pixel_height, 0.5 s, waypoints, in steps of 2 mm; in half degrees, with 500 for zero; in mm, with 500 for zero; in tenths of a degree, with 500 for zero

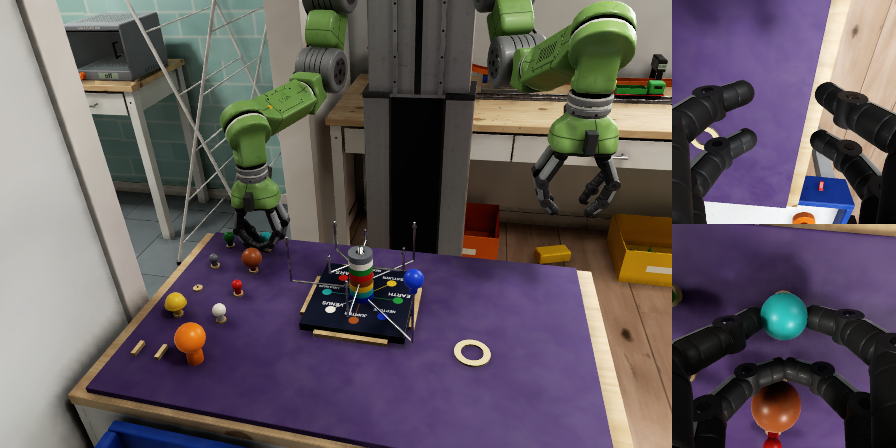R -184 583 901, 0 100 0, 99 0 -16, 23, tips 18 -19 145, 18 20 145, -18 5 140, -18 -5 140. L 349 424 731, 0 100 0, 99 0 -15, 38, tips 19 27 146, 18 -27 146, -18 -27 146, -18 27 146. Base. Camera 1408, -3 52 85, 100 6 0

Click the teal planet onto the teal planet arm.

R262220447500498500485t500535480i500450465m500467476r500533476 L569201492500500500499t500499500i500500500m500501500r500499500 B500500500
